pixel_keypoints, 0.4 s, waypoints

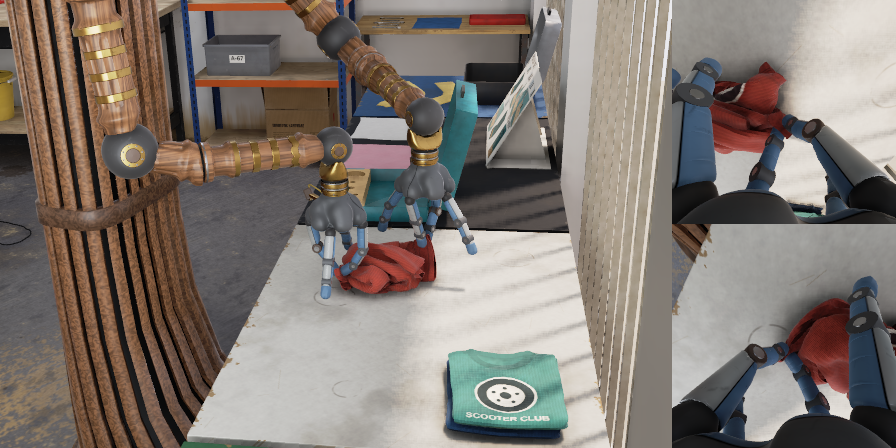R 4 98 1977, 3 92 39, 98 5 -20, 0, tips 0 -4 178, 123 0 175, 0 15 176, -124 0 174. L 200 30 2027, 4 92 39, 62 -33 71, 0, tips 0 10 182, 116 0 177, 0 -8 183, -124 0 174. Base. Camera 911, -3 -92 -39

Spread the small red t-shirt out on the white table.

R495461488492536488501537488t500531476i505500496m500463471r495500496 L590418491591491491586495491t500462471i499500500m500555455r502500501
